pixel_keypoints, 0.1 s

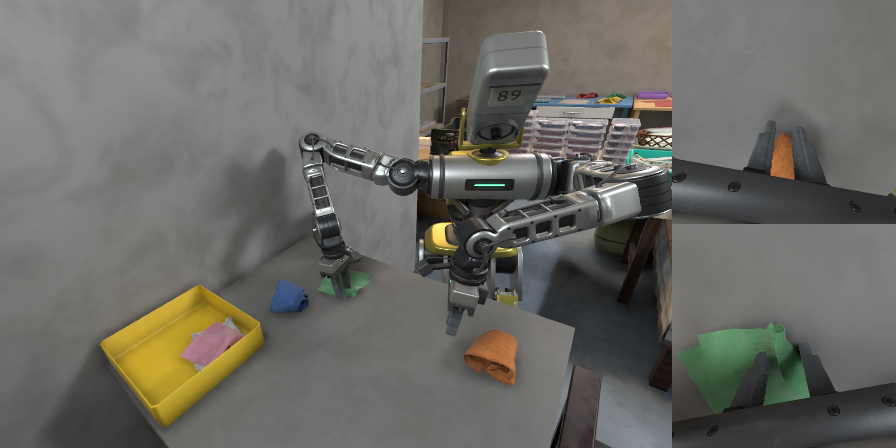R 22 195 976, 21 90 38, -53 43 -73, 36. L 245 214 692, -7 90 42, 32 -38 87, 20. Base. Camera 637, -8 -89 -45

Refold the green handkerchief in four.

R499543498512587498502603498 L627578500 B500500500
